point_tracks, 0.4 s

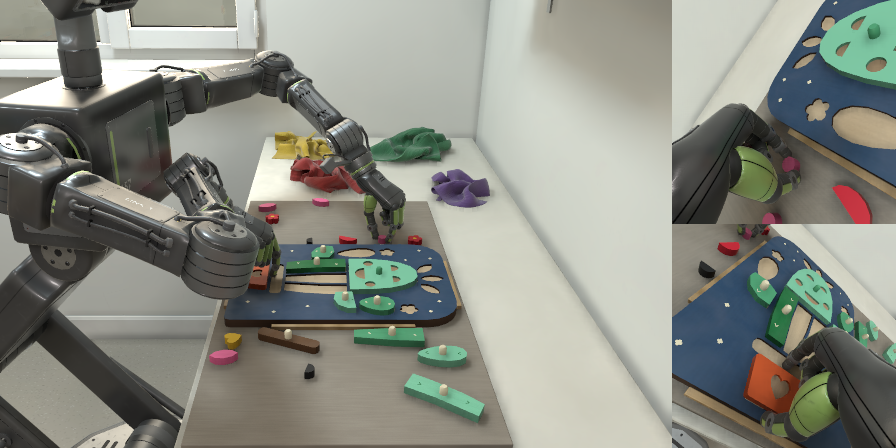R -153 87 1196, -1 90 43, 100 0 2, 36, tips 15 12 124, 14 81 126, 7 45 63, -10 42 56, -22 42 51. L 100 24 1366, -1 91 43, -87 -21 45, 6, tips 15 -31 125, 16 -61 126, 7 -43 74, -10 -40 66, -21 -39 59. Base. Camera 1433, 1 -90 -43
0: (250.7, 211.3, 1.145)
1: (238.8, 269.6, 1.195)
2: (268.8, 269.4, 1.197)
3: (0.015, 0.012, 0.124)
4: (0.014, 0.081, 0.126)
5: (0.007, 0.045, 0.063)
6: (-0.010, 0.042, 0.056)
7: (-0.022, 0.042, 0.051)
10: (383.8, 182.0, 1.315)
11: (376.2, 232.8, 1.371)
12: (387.1, 235.5, 1.360)
13: (0.015, -0.031, 0.125)
14: (0.016, -0.061, 0.126)
15: (0.007, -0.043, 0.074)
16: (-0.010, -0.040, 0.066)
17: (-0.021, -0.039, 0.059)
base: (0.000, 0.000, 0.000)

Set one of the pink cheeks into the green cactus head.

0: (257.2, 203.9, 1.105)
1: (244.5, 263.2, 1.160)
2: (276.7, 265.8, 1.152)
3: (0.015, 0.010, 0.124)
4: (0.014, 0.085, 0.125)
5: (0.006, 0.044, 0.074)
6: (-0.010, 0.040, 0.064)
7: (-0.021, 0.038, 0.057)
10: (383.6, 180.0, 1.313)
11: (377.3, 231.2, 1.368)
12: (385.7, 233.2, 1.359)
13: (0.016, -0.042, 0.122)
14: (0.017, -0.050, 0.123)
15: (0.007, -0.043, 0.071)
16: (-0.010, -0.040, 0.063)
17: (-0.021, -0.039, 0.056)
